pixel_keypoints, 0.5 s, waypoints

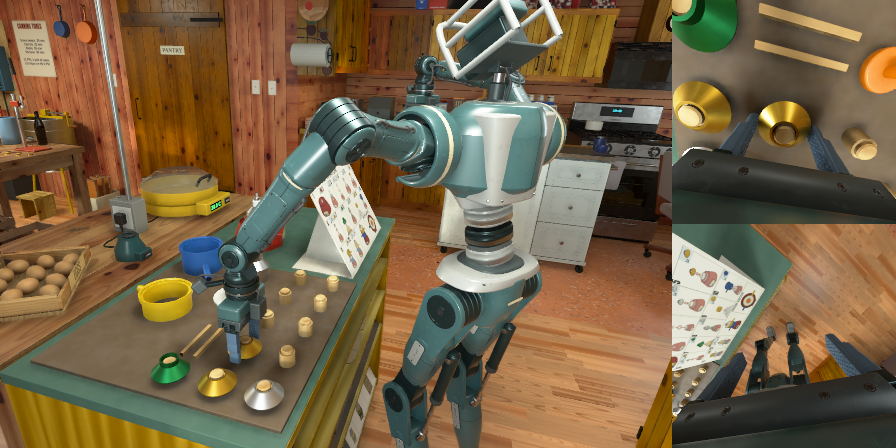R 283 -312 1369, -3 93 36, 83 -17 53, 110. L -187 248 833, -3 93 35, 28 -33 90, 69. Base. Camera 566, 3 -93 -36

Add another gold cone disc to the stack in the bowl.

R586306500 L406581499418643493399675505 B500500500
